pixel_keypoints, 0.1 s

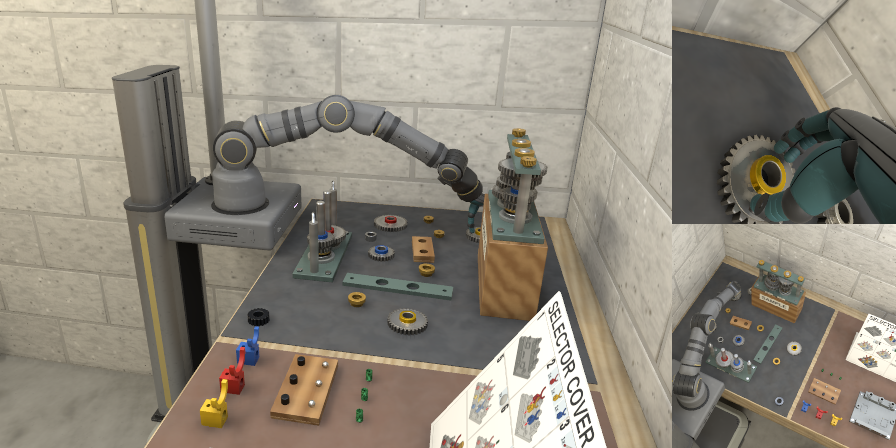R 389 12 1504, 0 91 41, 98 -9 19, 43, tips 13 12 104, 20 67 105, 5 68 105. Base. Camera 1478, 0 -91 -41

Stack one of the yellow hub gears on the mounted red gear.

R649444502631509501656506502t500500500i500500500m500500500
